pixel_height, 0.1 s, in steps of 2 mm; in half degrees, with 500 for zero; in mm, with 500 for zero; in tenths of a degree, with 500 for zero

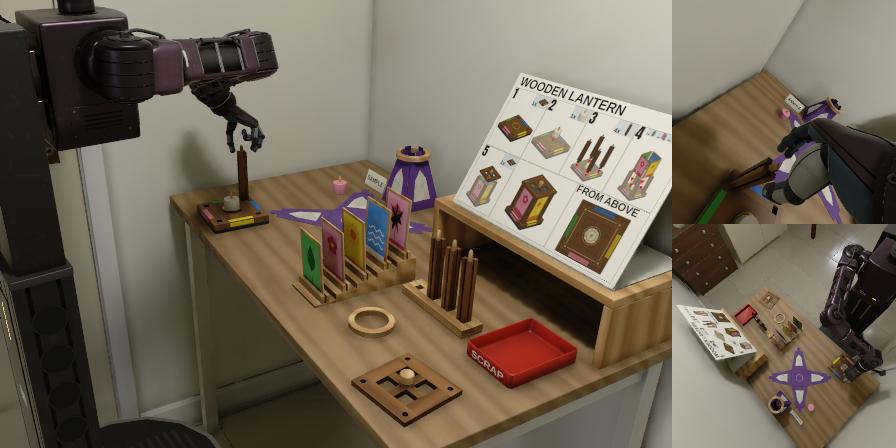R -224 547 1610, -4 100 -2, 90 4 43, 41, tips 13 12 105, 20 65 106, 5 66 105, -8 34 55, -17 32 48. Base. Camera 1512, 1 42 91, 100 -1 0

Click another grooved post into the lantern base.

R251138499500499500501t500500500i500500500m500500501r500500500l500500500 B500500500
